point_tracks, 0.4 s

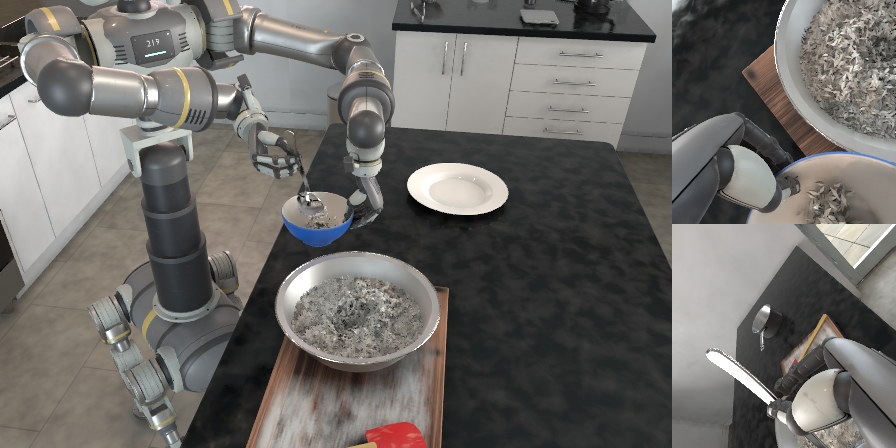R -74 -117 1078, 91 27 -31, -39 82 -42, 0, tips 13 34 103, 17 43 105, 2 43 104, -11 43 101, -23 40 92. L 28 -3 1250, -59 65 47, -79 -59 -18, 0, tips 12 -34 103, 18 -45 106, 2 -44 104, -10 -42 102, -24 -41 92. Camera 879, 0 -82 -57
0: (235.3, 141.7, 1.115)
1: (295.8, 153.1, 1.082)
2: (291.1, 161.8, 1.074)
3: (0.013, 0.034, 0.103)
4: (0.017, 0.043, 0.105)
5: (0.002, 0.043, 0.104)
6: (-0.011, 0.043, 0.101)
7: (-0.023, 0.040, 0.092)
10: (385.2, 181.4, 1.194)
11: (344.6, 218.5, 1.249)
12: (352.3, 224.2, 1.252)
13: (0.012, -0.034, 0.103)
14: (0.018, -0.045, 0.106)
15: (0.002, -0.044, 0.104)
16: (-0.010, -0.042, 0.102)
17: (-0.024, -0.041, 0.092)

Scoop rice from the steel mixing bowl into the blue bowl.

0: (245.0, 126.4, 1.143)
1: (304.1, 136.8, 1.110)
2: (299.2, 142.9, 1.097)
3: (0.019, 0.066, 0.084)
4: (0.016, 0.026, 0.096)
5: (0.005, 0.030, 0.097)
6: (-0.010, 0.041, 0.100)
7: (-0.023, 0.041, 0.092)
10: (385.3, 180.9, 1.194)
11: (344.5, 217.9, 1.248)
12: (352.0, 223.6, 1.252)
13: (0.011, -0.064, 0.085)
14: (0.016, -0.021, 0.092)
15: (0.004, -0.035, 0.099)
16: (-0.010, -0.039, 0.100)
17: (-0.023, -0.041, 0.092)
